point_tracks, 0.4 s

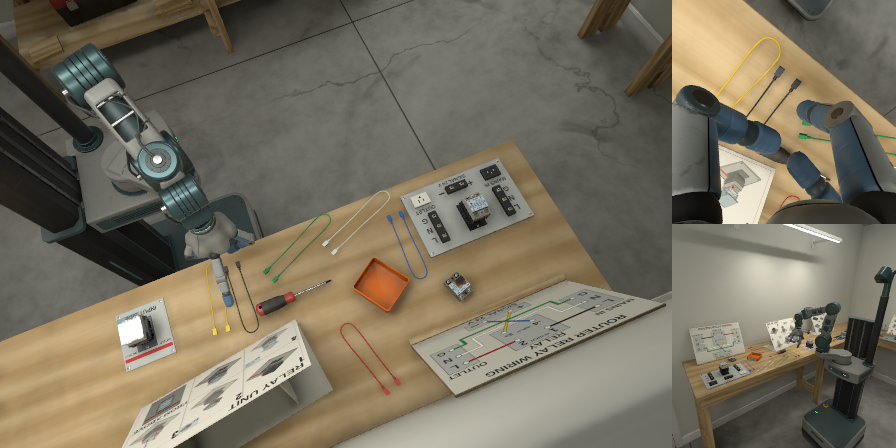R -264 75 1084, 9 48 87, 97 -23 2, 15, tips 0 -17 127, 31 0 164, 0 17 127, -126 0 136. Base. Camera 1996, -7 -38 -92
0: (208.1, 231.1, 0.979)
1: (217.9, 256.1, 1.084)
2: (232.1, 252.6, 1.084)
3: (0.000, -0.017, 0.127)
4: (0.031, 0.000, 0.164)
5: (0.000, 0.017, 0.127)
6: (-0.126, 0.000, 0.136)
base: (0.000, 0.000, 0.000)

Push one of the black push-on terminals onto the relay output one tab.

0: (217.8, 240.6, 1.025)
1: (226.6, 263.9, 1.129)
2: (240.2, 260.4, 1.130)
4: (0.007, 0.000, 0.154)
6: (-0.126, 0.000, 0.135)
